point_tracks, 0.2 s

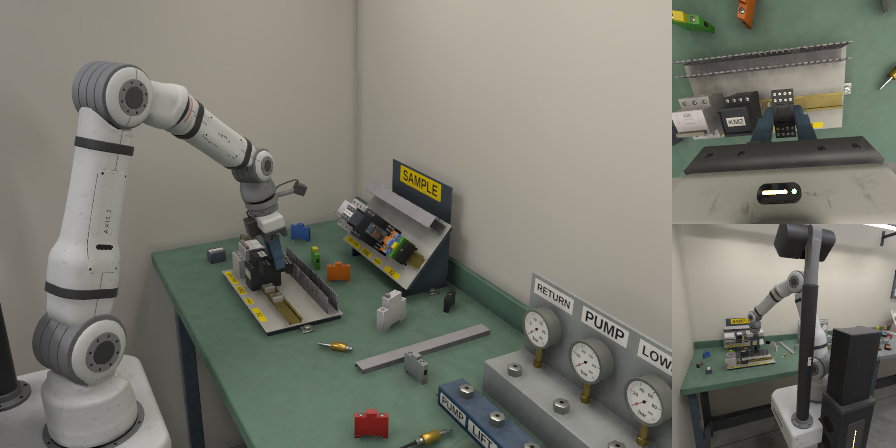R -130 78 1454, 18 88 43, 42 33 -85, 29. Base. Camera 1595, -1 -93 -37
0: (262.9, 209.8, 1.402)
1: (271.6, 254.8, 1.474)
2: (279.3, 263.2, 1.433)
base: (0.000, 0.000, 0.000)

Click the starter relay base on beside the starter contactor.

0: (260.7, 215.8, 1.420)
1: (269.5, 261.1, 1.487)
2: (275.3, 267.4, 1.456)
